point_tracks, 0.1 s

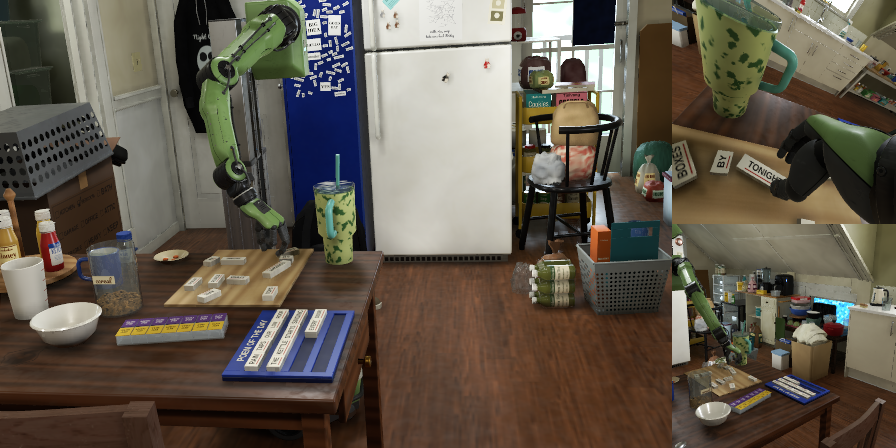R -167 63 1872, 2 91 41, 88 17 -43, 32, tips 15 23 125, 23 70 126, 7 71 125, -10 40 66. Base. Camera 653, -7 -96 -28
0: (268.3, 204.8, 1.823)
1: (262.6, 245.2, 1.884)
2: (279.5, 249.0, 1.861)
3: (0.015, 0.023, 0.125)
4: (0.023, 0.070, 0.126)
5: (0.007, 0.071, 0.125)
6: (-0.010, 0.040, 0.066)
base: (0.000, 0.000, 0.000)

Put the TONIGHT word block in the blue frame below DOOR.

0: (268.9, 207.7, 1.830)
1: (263.2, 248.5, 1.888)
2: (280.0, 252.2, 1.864)
3: (0.016, 0.024, 0.125)
4: (0.023, 0.071, 0.126)
6: (-0.010, 0.041, 0.065)
